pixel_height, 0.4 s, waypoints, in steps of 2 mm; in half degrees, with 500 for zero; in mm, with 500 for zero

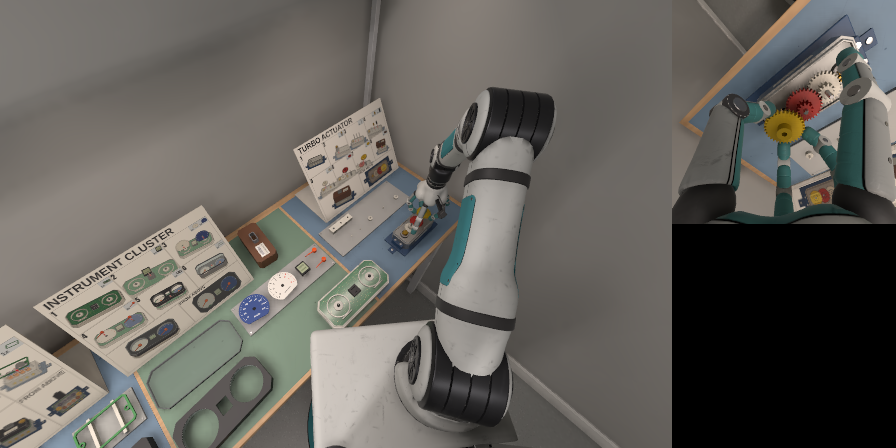R 309 824 614, 1 100 0, -66 1 75, 46, tips 0 -30 147, 90 -29 145, 18 26 146, -19 25 146, -91 -30 145. Camera 1763, 0 83 56, 100 0 0

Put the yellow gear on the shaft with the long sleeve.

R423211468500500500485t500509496i500499500m496493497r504494498l500500500
